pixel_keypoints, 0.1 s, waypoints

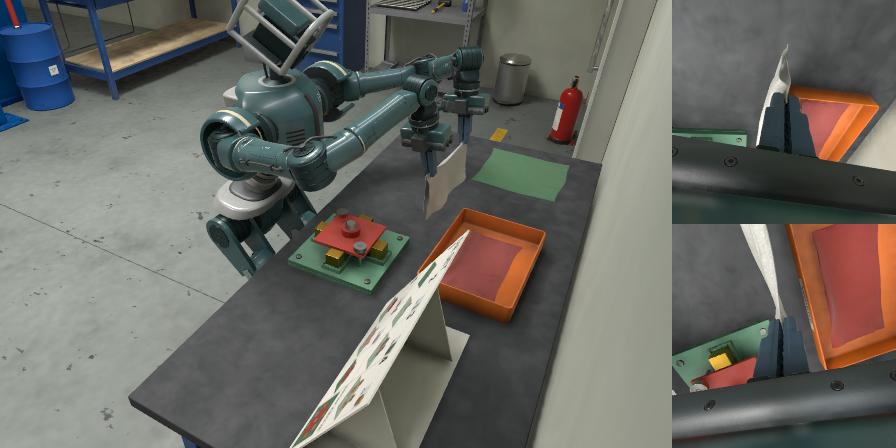R 230 -130 1225, 22 78 58, 80 20 -57, 3. L 349 -232 1371, 6 91 42, 83 19 -52, 3. Base. Camera 819, -1 -81 -58

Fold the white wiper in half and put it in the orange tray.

R587353500587417502598420499 L628305500631372498621371501 B500474495
